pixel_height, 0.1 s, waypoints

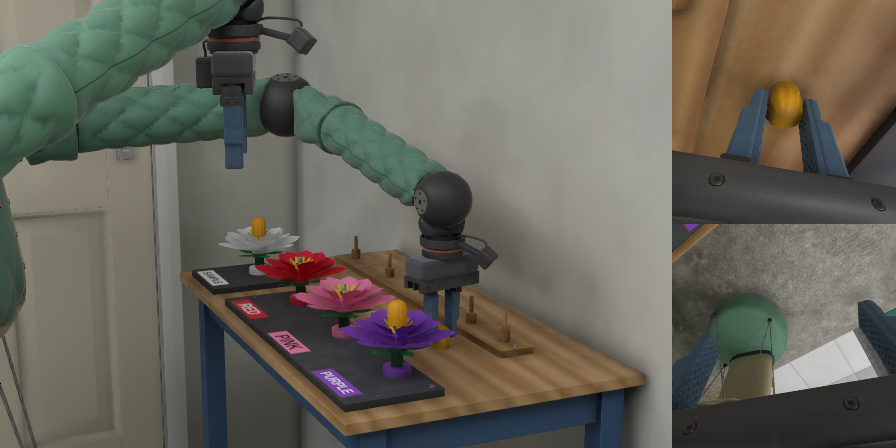R -122 203 1344, 0 100 0, 4 0 -100, 110. L 159 537 1668, 0 100 0, -84 0 -54, 26. Camera 565, 0 21 98, 100 1 0

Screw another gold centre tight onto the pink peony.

R236150362500500500500 L440327032499500499491
